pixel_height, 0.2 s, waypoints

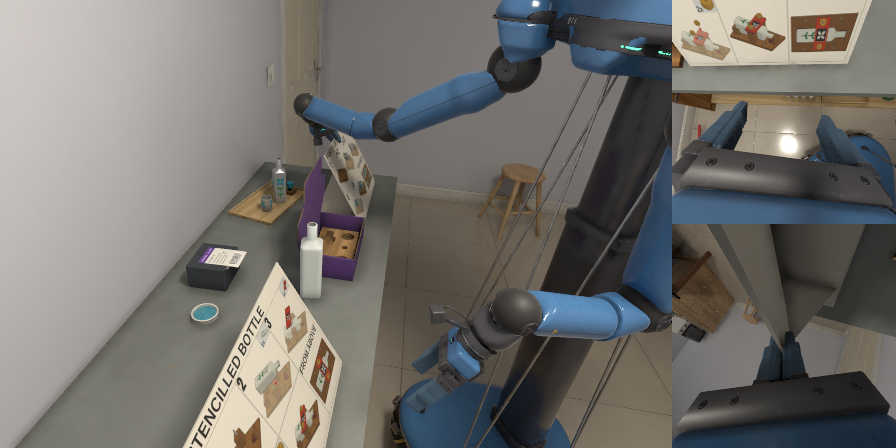R 27 518 1493, 50 68 54, -85 50 15, 7. L 184 632 510, -59 81 0, 27 20 94, 94. Base. Camera 773, 3 51 86, 100 -5 0

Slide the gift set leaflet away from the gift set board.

R335138255500497500494 L418382141 B500500500
